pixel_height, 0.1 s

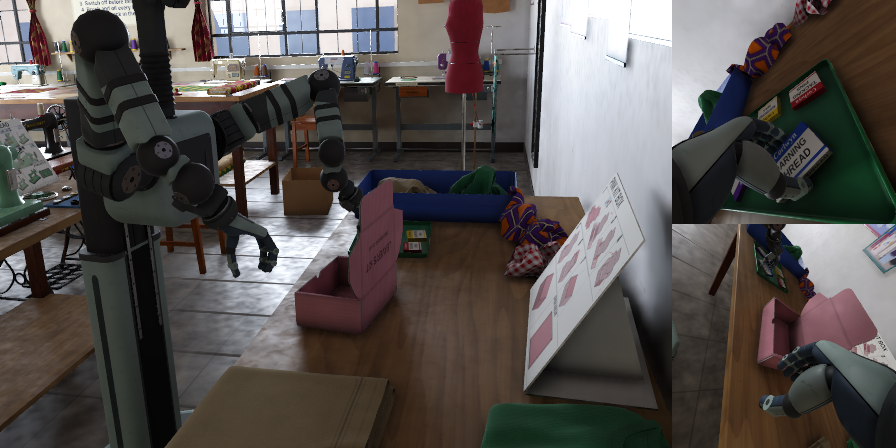R -176 433 1153, 0 100 -1, 83 1 55, 40, tips 13 13 105, 18 65 105, 3 65 105, -11 66 102. L 76 562 1662, 1 100 -1, -94 1 -34, 53, tips 13 -6 104, 18 -71 105, 3 -71 105, -10 -71 102. Base. Camera 577, -1 29 96, 100 4 0

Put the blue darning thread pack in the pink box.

R249267144500500500501i500500500m500500500r500500500 L373228046500501501485t500495500i500502500m500500501r500500500 B500500500
